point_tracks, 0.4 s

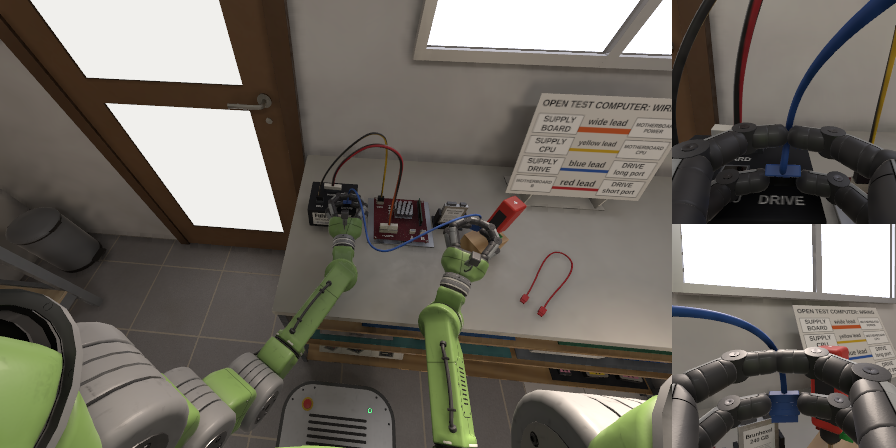R 339 -5 645, 47 -84 28, 87 40 -28, 0, tips 19 -9 129, 18 0 130, -18 17 130, -18 -18 130. L 35 -80 822, 9 -82 57, 100 7 -6, 0, tips 18 9 131, 18 -5 132, -18 -18 130, -18 17 130. Base. Camera 1588, 0 -58 -81
0: (461.2, 265.8, 0.611)
1: (474.4, 219.4, 0.648)
2: (483.0, 222.8, 0.642)
3: (0.019, -0.009, 0.129)
4: (0.018, 0.000, 0.130)
5: (-0.018, 0.017, 0.130)
6: (-0.018, -0.018, 0.130)
10: (344.1, 229.7, 0.754)
11: (350.1, 196.7, 0.822)
12: (343.4, 196.3, 0.823)
13: (0.018, 0.009, 0.131)
14: (0.018, -0.005, 0.132)
15: (-0.018, -0.018, 0.130)
16: (-0.018, 0.017, 0.130)
base: (0.000, 0.000, 0.000)

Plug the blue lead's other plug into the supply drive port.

0: (461.1, 265.6, 0.612)
1: (474.2, 219.2, 0.649)
2: (482.9, 222.6, 0.643)
3: (0.019, 0.008, 0.117)
4: (0.018, -0.026, 0.106)
5: (-0.018, -0.011, 0.110)
6: (-0.018, 0.011, 0.109)
10: (344.4, 225.2, 0.745)
11: (350.1, 196.0, 0.825)
12: (343.5, 195.6, 0.826)
13: (0.018, -0.009, 0.115)
14: (0.018, 0.025, 0.104)
15: (-0.018, 0.011, 0.110)
16: (-0.018, -0.010, 0.110)
